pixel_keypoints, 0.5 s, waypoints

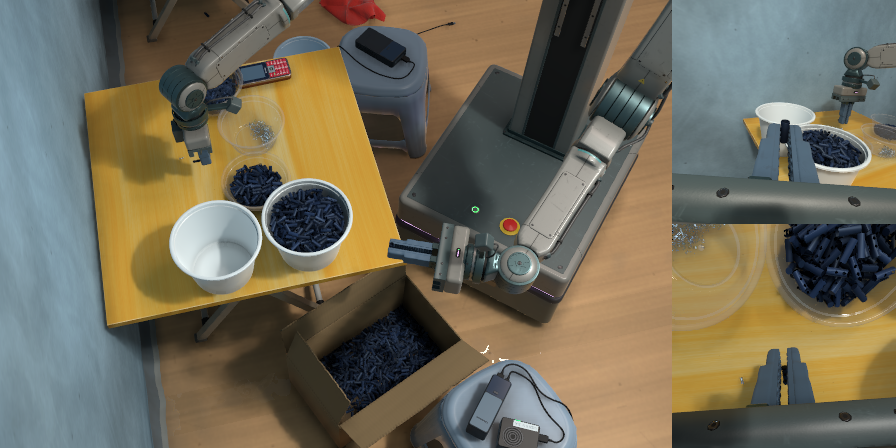R -273 -140 1741, 7 55 83, 22 81 -55, 6. L 103 43 1447, -98 -17 12, 20 -84 51, 7. Camera 1480, -1 -52 -85

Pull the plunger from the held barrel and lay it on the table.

R359365531367411530369421532 L626554500559529499558544501
